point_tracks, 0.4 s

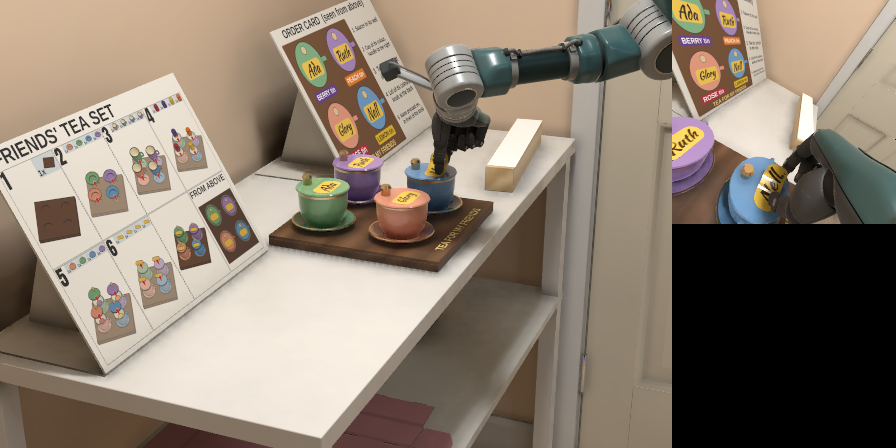R 170 -101 1764, -12 82 55, 39 -47 79, 8, tips 15 30 125, 15 63 126, 7 44 74, -10 40 66, -21 39 59. Base. Camera 1433, -2 -93 -36
0: (455.9, 92.2, 1.698)
1: (439.4, 163.4, 1.753)
2: (445.1, 155.7, 1.775)
3: (0.015, 0.030, 0.125)
4: (0.015, 0.063, 0.126)
5: (0.007, 0.044, 0.074)
6: (-0.010, 0.040, 0.066)
7: (-0.021, 0.039, 0.059)
base: (0.000, 0.000, 0.000)

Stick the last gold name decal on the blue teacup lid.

0: (455.9, 93.5, 1.699)
1: (439.3, 164.6, 1.754)
2: (445.0, 156.9, 1.776)
3: (0.015, 0.029, 0.125)
4: (0.015, 0.064, 0.125)
